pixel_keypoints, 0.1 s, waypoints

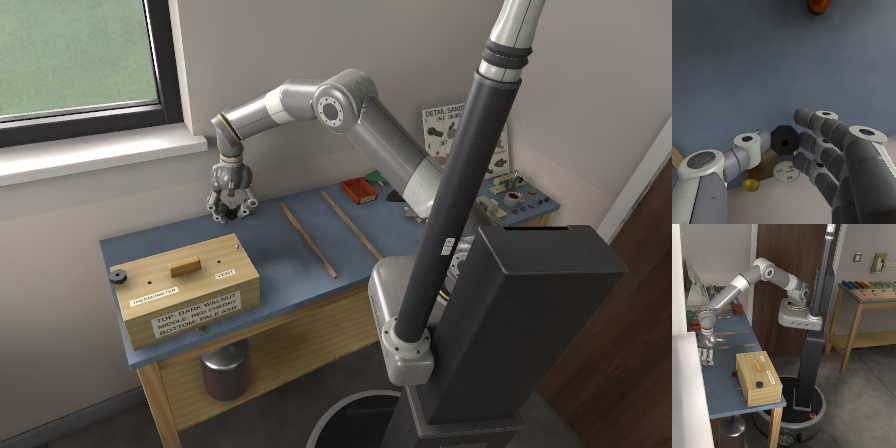R -309 -35 1265, -14 77 63, -98 -4 -18, 29, tips 0 -26 175, 30 19 177, 0 26 178, -30 23 177. Base. Camera 866, 11 -77 -63

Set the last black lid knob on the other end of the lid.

R395426493401476493390476494t500506498i500501501m500493498r500500500 B500500500
